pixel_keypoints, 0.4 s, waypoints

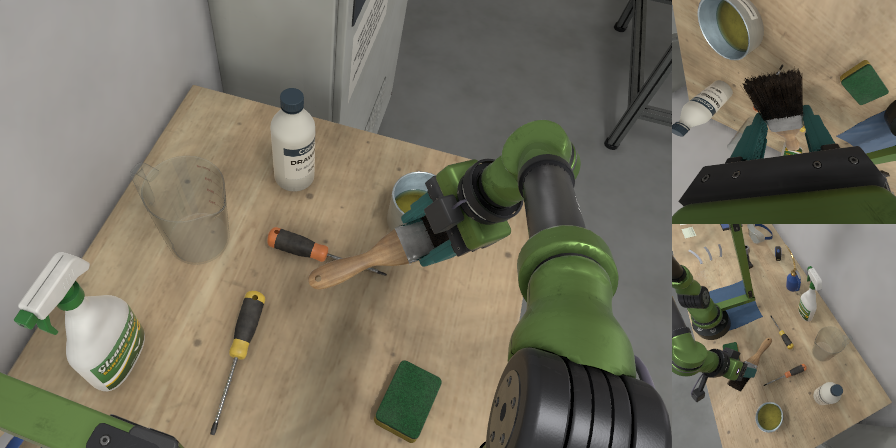R 113 16 735, -38 36 85, 36 91 -22, 50. Camera 1732, 4 -53 -85

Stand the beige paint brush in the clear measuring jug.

R578384437513423437547475460
